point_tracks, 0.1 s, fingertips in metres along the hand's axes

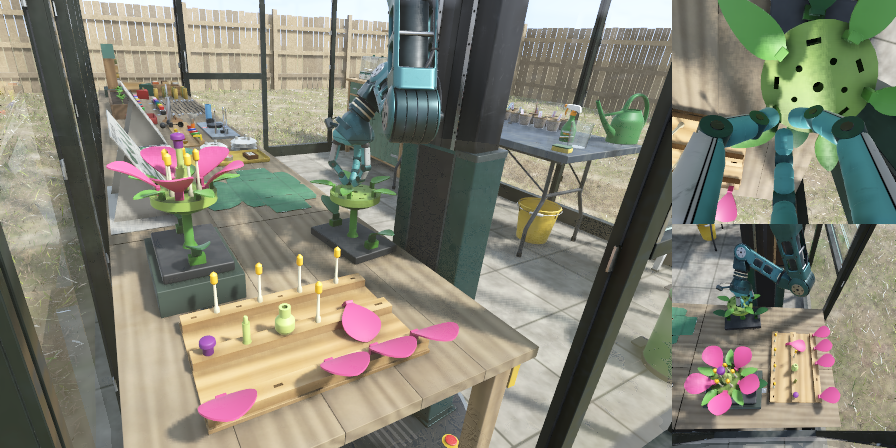R 37 -110 1007, -4 91 42, 98 -4 19, 12, tips 0 -14 152, 12 7 152, -13 7 152. Base. Camera 509, 4 -91 -41
0: (353.2, 129.1, 0.957)
1: (343.8, 178.2, 1.004)
2: (356.5, 178.0, 1.010)
3 thumb: (0.000, -0.014, 0.152)
4 index: (0.012, 0.007, 0.152)
5 middle: (-0.013, 0.007, 0.152)
base: (0.000, 0.000, 0.000)

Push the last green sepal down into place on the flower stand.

0: (352.9, 129.8, 0.954)
1: (345.0, 179.0, 1.002)
2: (354.7, 178.8, 1.006)
3 thumb: (0.000, -0.010, 0.152)
4 index: (0.009, 0.005, 0.152)
5 middle: (-0.009, 0.005, 0.152)
